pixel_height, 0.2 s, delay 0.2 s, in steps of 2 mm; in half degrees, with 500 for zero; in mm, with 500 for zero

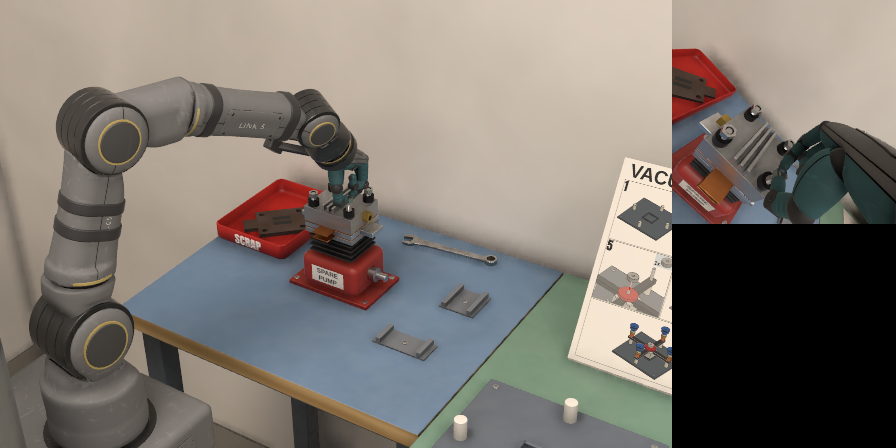R -9 854 1467, 0 100 0, 57 0 82, 3, tips 14 27 90, 15 49 92, 5 37 54. Camera 1847, -2 52 85, 100 4 0

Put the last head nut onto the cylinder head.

R350206493500501499497t500504499i501496498m500500500
